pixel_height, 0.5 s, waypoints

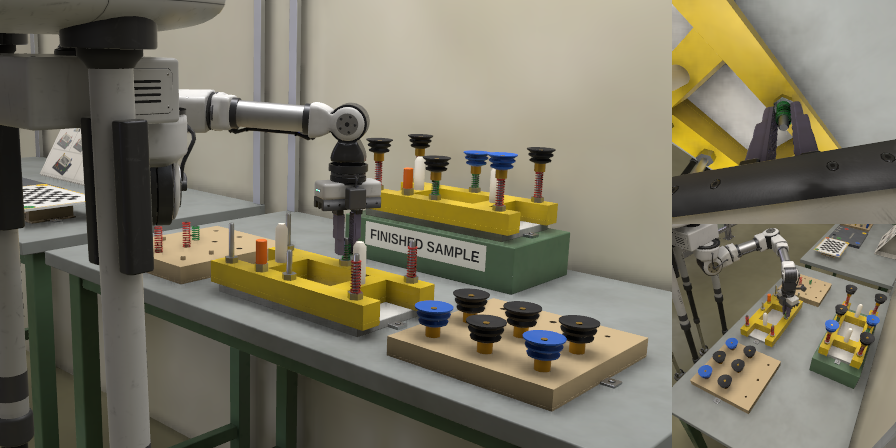R 27 352 1469, 0 100 0, 92 0 39, 16. Base. Camera 407, 0 21 98, 100 -2 0

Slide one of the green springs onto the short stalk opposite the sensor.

R345247053500500500512 B500500500
